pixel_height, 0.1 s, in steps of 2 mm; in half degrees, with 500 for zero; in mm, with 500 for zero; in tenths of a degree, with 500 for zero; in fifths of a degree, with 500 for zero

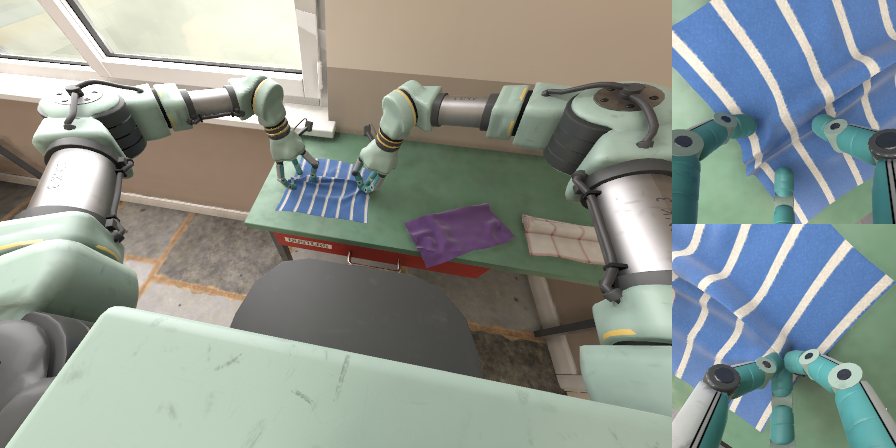R 82 472 446, -23 97 4, 95 24 -18, 0, tips 0 -7 147, 9 4 147, -4 0 145. L -103 482 487, 24 97 -5, 95 -25 -18, 54, tips 0 35 147, 30 -17 147, -31 -18 147. Base. Head 10 56. Camera 1243, 0 83 55, 100 0 0

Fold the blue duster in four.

R364185386500500500543t500531477i464480465m532483469 L301178378500500500501t500501500i500500500m500500500 B500500500
